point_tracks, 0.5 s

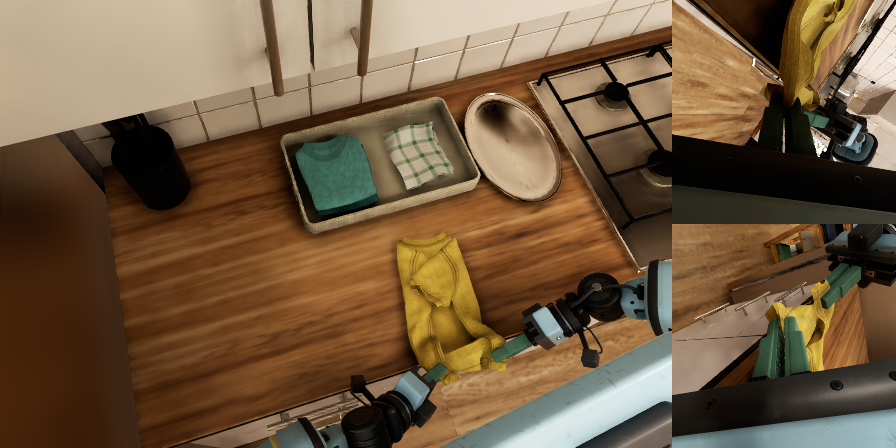R 305 245 973, -79 56 25, -49 -32 -81, 4. L 188 273 960, 67 -29 68, 24 -78 -57, 5. Base. Camera 1944, 1 -42 -91
0: (556.4, 321.8, 0.942)
1: (500.1, 355.3, 0.982)
2: (497.1, 353.8, 0.963)
10: (398.9, 406.0, 0.878)
11: (439.8, 367.3, 0.953)
12: (435.0, 375.6, 0.967)
base: (0.000, 0.000, 0.000)

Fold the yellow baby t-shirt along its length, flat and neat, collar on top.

0: (557.0, 321.5, 0.938)
1: (500.1, 355.3, 0.975)
2: (497.2, 353.1, 0.959)
10: (398.2, 404.7, 0.874)
11: (439.1, 366.5, 0.949)
12: (435.3, 374.4, 0.962)
